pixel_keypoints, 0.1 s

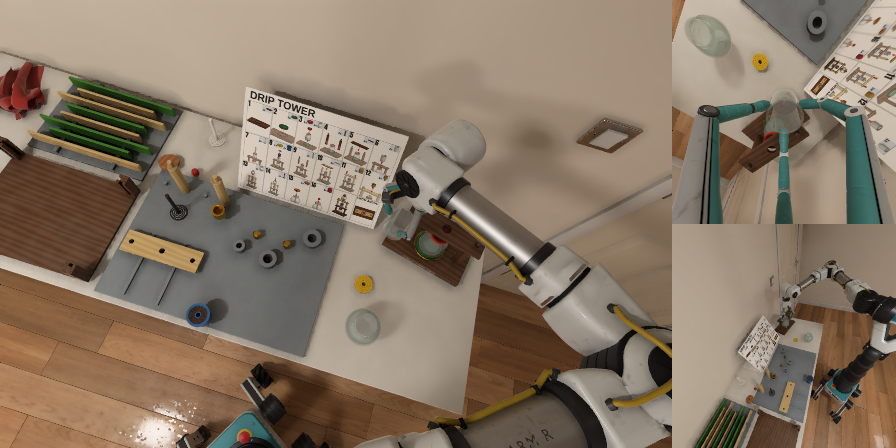R 151 -8 844, -11 37 92, 17 -91 38, 50, tips 0 -30 199, 28 16 199, -27 16 199. Base. Camera 1001, 10 -37 -92

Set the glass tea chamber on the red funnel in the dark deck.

R619452494596502498599470492t500512497i484491495m516491495
